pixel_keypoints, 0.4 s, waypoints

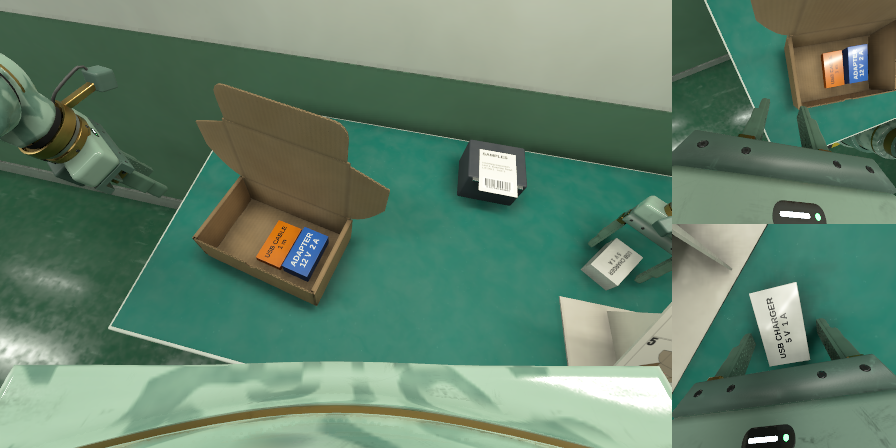R 558 67 614, -20 62 76, -61 -69 40, 86. L -294 -70 491, 26 27 93, 68 64 -37, 40. Base. Camera 594, 0 -49 -87

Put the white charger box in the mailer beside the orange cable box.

R842494499795569513764532487 L234374499 B500500500
